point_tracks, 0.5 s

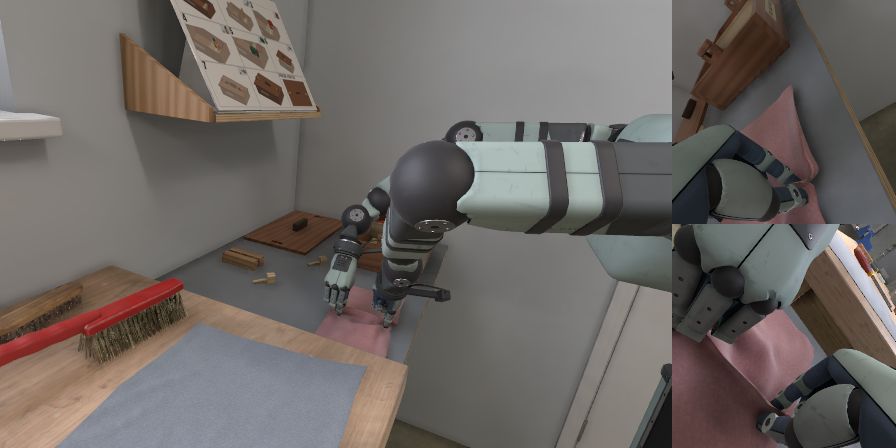R 9 185 840, -11 94 33, -32 28 -91, 0, tips 14 32 104, 13 47 106, 5 36 61, -8 34 55. L 106 205 811, -10 94 33, 2 34 -94, 0, tips 12 -35 105, 14 -47 106, 5 -37 59, -8 -34 52. Base. Camera 1259, 10 -94 -32
0: (345.5, 257.8, 0.800)
1: (340.7, 305.6, 0.849)
2: (337.8, 310.0, 0.831)
3: (0.014, 0.032, 0.104)
4: (0.013, 0.047, 0.106)
5: (0.005, 0.036, 0.061)
6: (-0.008, 0.034, 0.055)
10: (394.1, 269.1, 0.771)
11: (386.1, 322.9, 0.801)
12: (384.7, 317.5, 0.820)
13: (0.012, -0.035, 0.105)
14: (0.014, -0.047, 0.106)
15: (0.005, -0.037, 0.059)
16: (-0.008, -0.034, 0.052)
base: (0.000, 0.000, 0.000)

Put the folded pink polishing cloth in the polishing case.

0: (347.7, 239.8, 0.790)
1: (343.0, 289.1, 0.839)
2: (340.2, 293.3, 0.820)
3: (0.014, 0.045, 0.100)
4: (0.016, 0.031, 0.100)
5: (0.005, 0.037, 0.056)
6: (-0.008, 0.034, 0.051)
10: (396.8, 249.3, 0.755)
11: (388.8, 305.2, 0.785)
12: (387.3, 300.1, 0.804)
13: (0.014, -0.051, 0.098)
14: (0.016, -0.032, 0.100)
15: (0.005, -0.037, 0.055)
16: (-0.008, -0.034, 0.048)
